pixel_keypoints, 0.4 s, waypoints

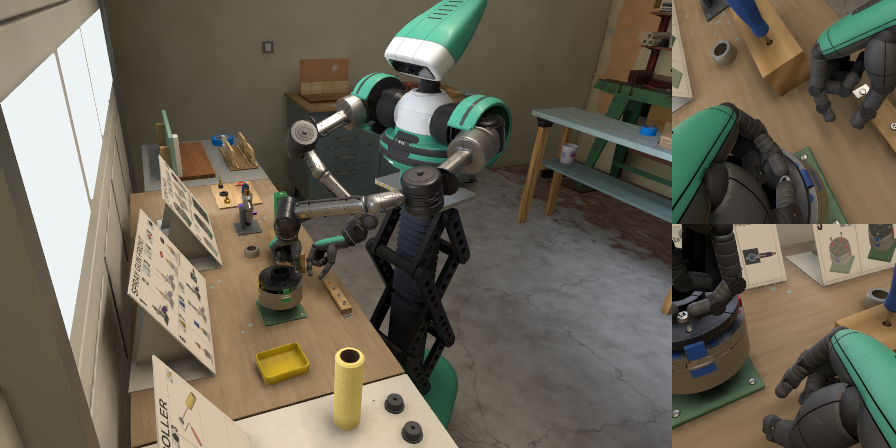R -59 147 1408, -31 94 -13, -91 -26 32, 7, tips 15 31 125, 16 63 125, 6 43 74, -10 40 66, -22 39 59. L -111 126 1314, 17 94 31, 36 23 -90, 0, tips 18 -34 106, 19 -55 108, 7 -44 70, -10 -41 62, -22 -40 56. Base. Camera 832, 3 -89 -45

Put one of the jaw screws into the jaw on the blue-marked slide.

R492515500482573501476571499t500500500i500500500m500500500r500500500l500500500 L451508502461569505459568499t500498499i500502499m500500500r500501500l500501500 B500500500
